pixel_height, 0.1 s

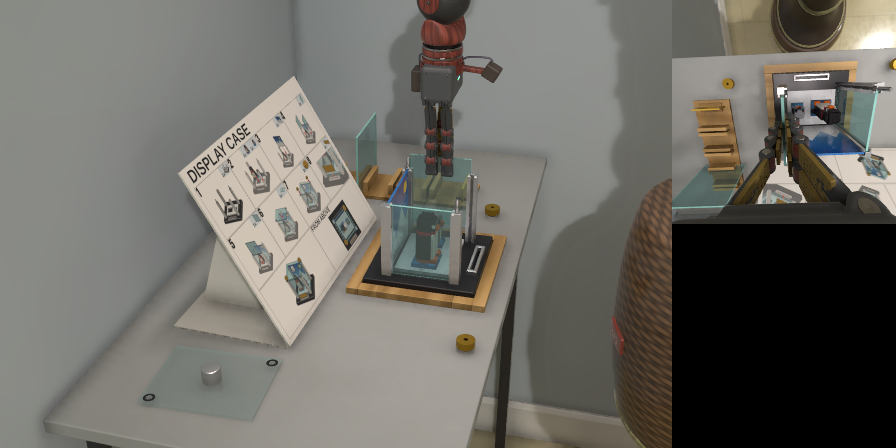R 154 636 1404, 1 100 0, -30 0 -95, 3. Base. Camera 794, -1 47 88, 100 3 0

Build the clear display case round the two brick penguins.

R440173139500500500497 B500500500
